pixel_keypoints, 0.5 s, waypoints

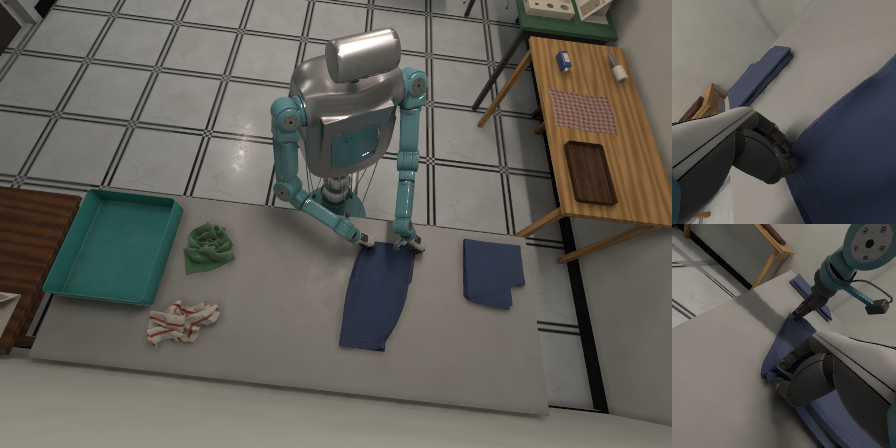R 134 100 1464, -1 39 92, 98 19 -7, 4, tips 16 43 120, 21 61 123, 4 63 123. L 352 123 1468, -10 38 92, -97 -25 0, 11, tips 16 -36 123, 21 -60 124, 4 -64 125. Base. Camera 2195, 6 -38 -92

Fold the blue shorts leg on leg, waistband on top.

R531517502527531502529531503t501508498i500491498m500495500 L582525502571537502575538502t500489498i500507498m500506499
